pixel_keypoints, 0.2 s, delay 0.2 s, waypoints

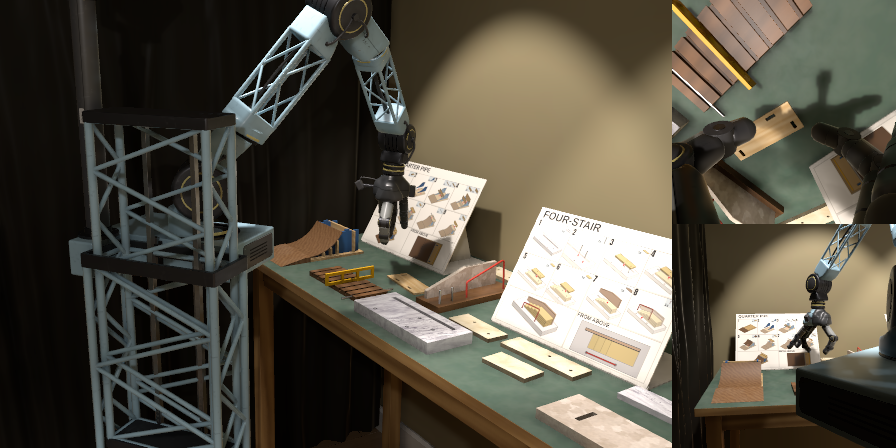R 143 35 2041, -8 97 24, 23 -21 95, 57, tips 0 -42 165, 30 122 159, 0 39 167, -30 122 159. Camera 1505, 1 -97 -25

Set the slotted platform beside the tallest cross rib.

R559456492548524492561514492t500499501i500502497m500500500r500503497
